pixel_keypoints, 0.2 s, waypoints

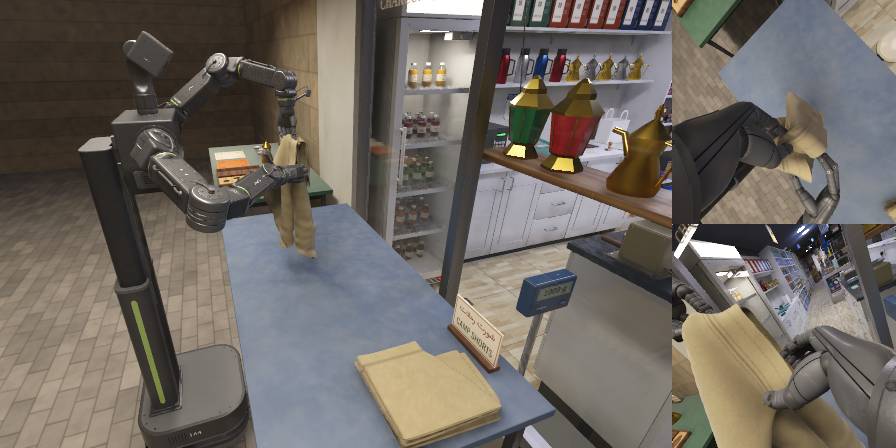R -158 -199 1307, -20 -16 97, 97 -14 18, 47, tips 13 9 105, 17 69 105, 3 69 105, -10 69 102, -23 70 92. L -153 -315 1323, 25 94 -23, 29 -30 -91, 0, tips 13 -41 102, 18 -51 107, 4 -49 105, -10 -43 103, -23 -44 92. Base. Camera 835, 0 -90 -43

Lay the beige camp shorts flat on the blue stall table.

R459418500448419501463416500t500502500i500499500m500499500r500498500l500499500 L451330500458369500457374500t505469477i498529486m500512494r500502499l500500500 B500500500
